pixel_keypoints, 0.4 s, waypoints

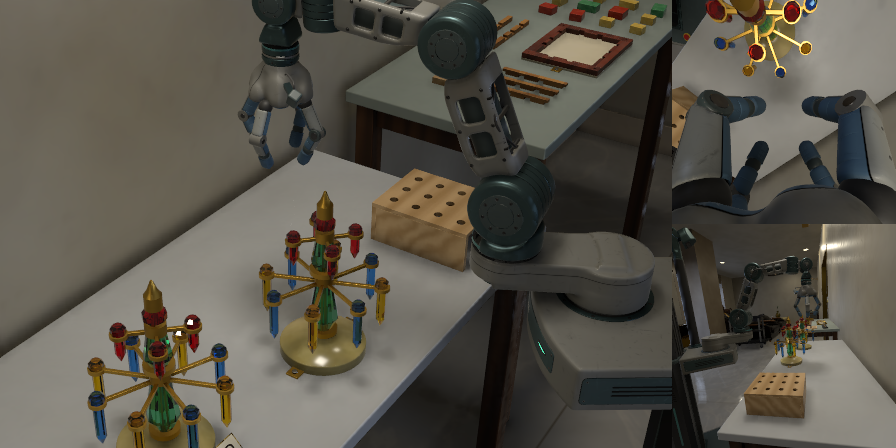R -91 -126 1735, -2 85 53, -87 -28 42, 64, tips 0 -42 158, 42 0 157, 0 41 157, -42 0 157. Base. Camera 1142, 2 -85 -53

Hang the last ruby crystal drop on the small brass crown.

R477267540499372539455353539t500500500i500500500m500500500r500500500 B500500500
